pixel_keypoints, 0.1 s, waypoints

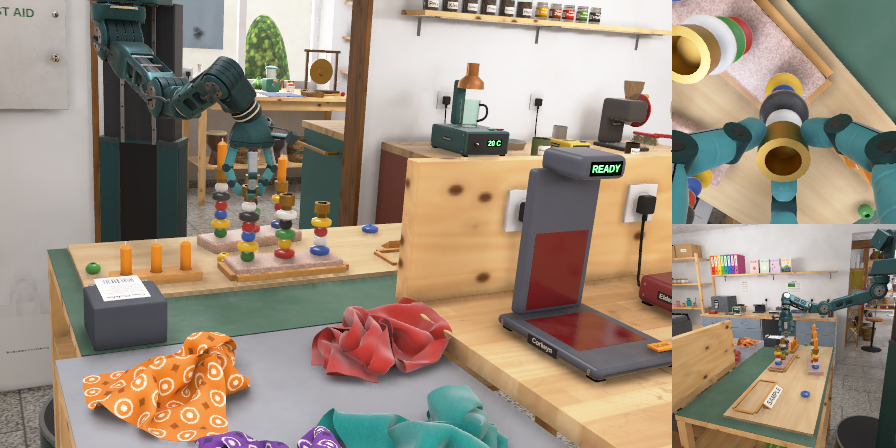R -180 -71 1518, -6 97 25, -76 12 -64, 28, tips 0 -22 153, 19 11 152, -20 12 152. Base. Camera 525, 6 -96 -26

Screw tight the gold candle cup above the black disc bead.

R416363500421448495407449505t500520490i476486486m525485486 B500500500
